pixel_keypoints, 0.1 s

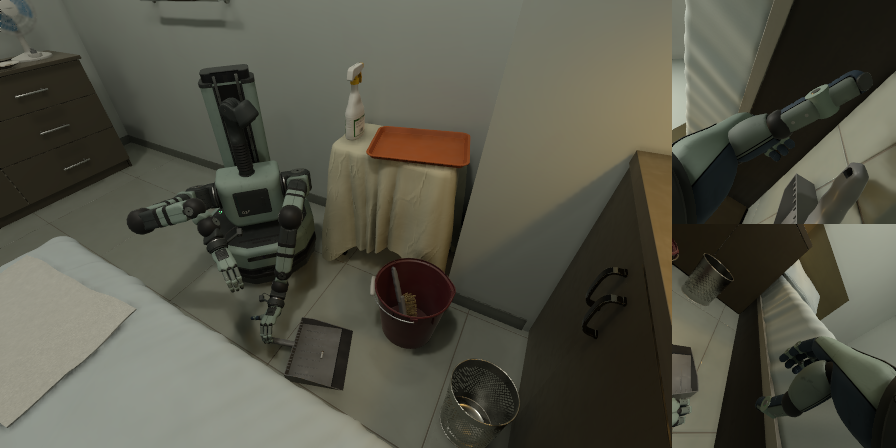R -312 185 1009, 23 91 35, 46 22 -86, 55, tips 13 5 104, 18 73 105, 3 73 105, -11 73 102. L -254 430 1193, 3 100 7, 26 -8 96, 43, tips 99 3 42, 17 -52 105, 3 -52 105, -11 -53 102. Camera 1191, -5 -77 -64

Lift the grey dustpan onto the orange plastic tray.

R388536500399578504404593496t499499500i500500500m500500500r500500500 L431628512t500500500i500499500m500500500r500500500
